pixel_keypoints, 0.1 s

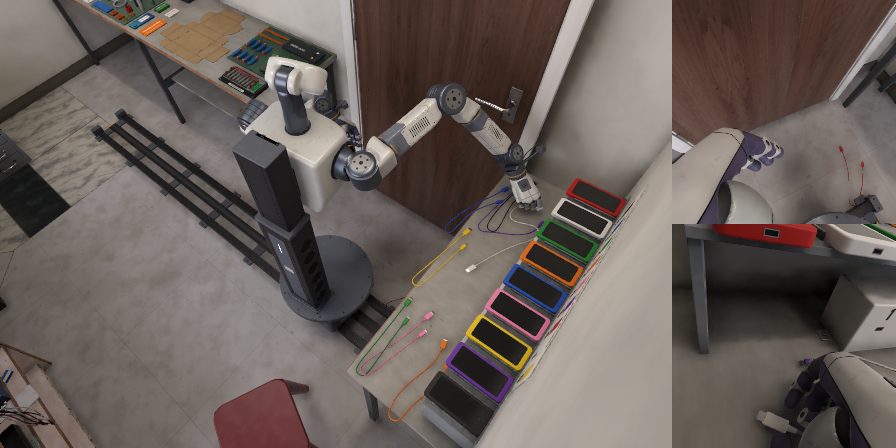R 714 -78 1540, 45 41 79, 23 80 -55, 13, tips 17 27 106, 17 67 108, 7 44 74, -10 40 66, -22 39 60. L 59 -325 1780, 13 96 26, -72 27 -64, 96, tips 15 12 123, 21 -106 124, 4 -106 125, -13 -107 122, -28 -104 102. Base. Camera 2104, -10 -54 -84

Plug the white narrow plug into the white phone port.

R690446506691464506696475506t500499500i500501500m500500500r500500500l500500499 L509339500503386500522380500 B500500500
